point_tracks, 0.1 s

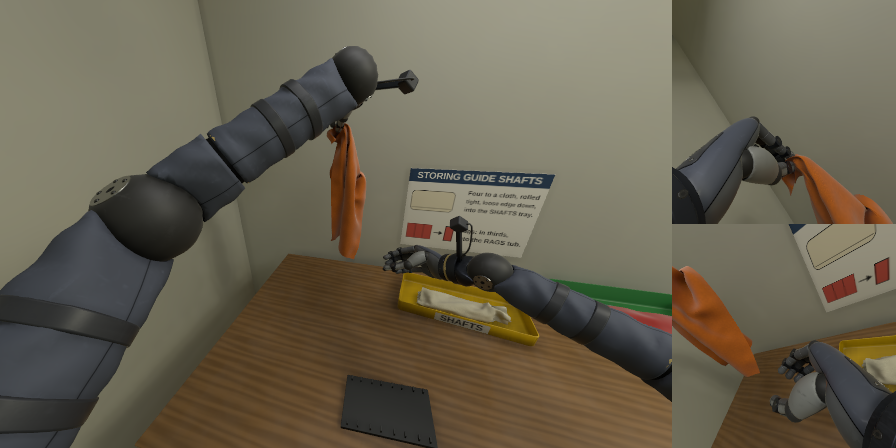R 138 101 585, -90 27 33, 26 -28 92, 33, tips 14 23 124, 21 71 125, 4 71 125, -12 72 122, -28 74 110. L 5 -241 538, -8 34 94, 17 93 -32, 0, tips 15 -37 125, 22 -51 126, 4 -52 127, -13 -47 122, -28 -48 109. Base. Head 0 25. Camera 1401, 0 -91 -42
0: (436.2, 251.2, 0.544)
1: (387.3, 266.5, 0.560)
2: (388.1, 257.5, 0.609)
3: (0.014, 0.023, 0.124)
4: (0.021, 0.071, 0.125)
5: (0.004, 0.071, 0.125)
6: (-0.012, 0.072, 0.122)
7: (-0.028, 0.074, 0.110)
10: (342.4, 74.7, 0.426)
11: (337.7, 125.9, 0.535)
12: (336.2, 119.4, 0.541)
13: (0.015, -0.037, 0.125)
14: (0.022, -0.051, 0.126)
15: (0.004, -0.052, 0.127)
16: (-0.013, -0.047, 0.122)
17: (-0.028, -0.048, 0.109)
base: (0.000, 0.000, 0.000)
head: (0.000, 0.436)

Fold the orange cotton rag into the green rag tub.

0: (429.1, 253.7, 0.577)
1: (382.8, 266.1, 0.580)
2: (382.4, 257.7, 0.631)
3: (0.015, 0.023, 0.124)
6: (-0.012, 0.071, 0.121)
7: (-0.028, 0.073, 0.110)
10: (342.3, 74.8, 0.426)
11: (337.6, 125.9, 0.535)
12: (336.1, 119.4, 0.542)
13: (0.017, -0.059, 0.117)
14: (0.020, -0.038, 0.121)
15: (0.004, -0.045, 0.123)
16: (-0.013, -0.048, 0.122)
head: (0.000, 0.438)
